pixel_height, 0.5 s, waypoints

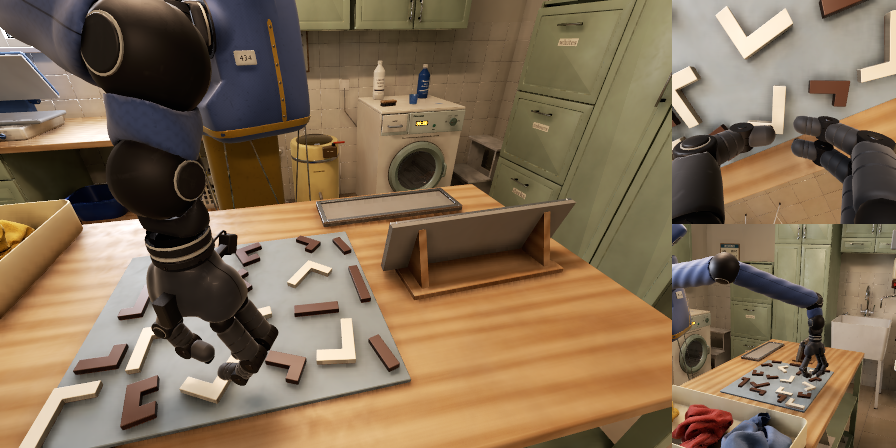R -158 366 257, 0 100 0, 96 0 -27, 19, tips 0 -22 158, 15 20 160, -15 20 160. Camera 430, -1 52 86, 100 1 0

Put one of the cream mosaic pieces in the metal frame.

R222378017500500501501t500500500i500500500m500500500
